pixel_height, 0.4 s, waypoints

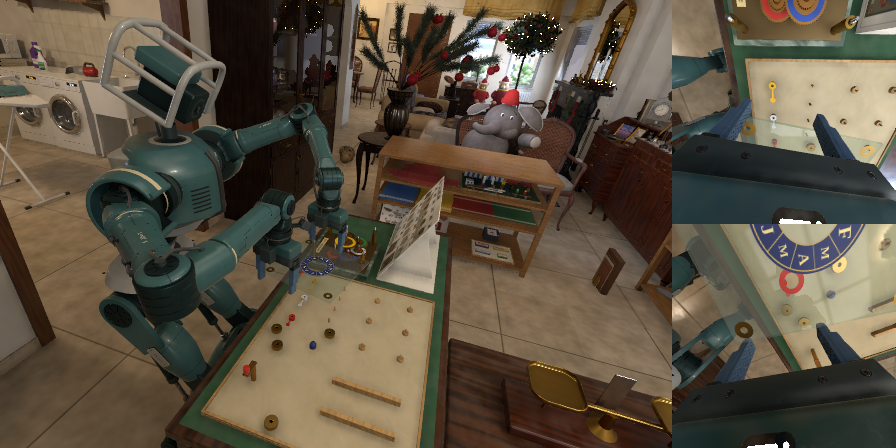R -100 546 694, 0 100 -3, 86 -1 -51, 87. L 18 546 891, 2 100 4, 86 0 -51, 87. Base. Camera 714, 4 47 88, 100 -9 0

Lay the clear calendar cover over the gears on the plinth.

R278277170504497497499 L323244170496496501499 B505519510
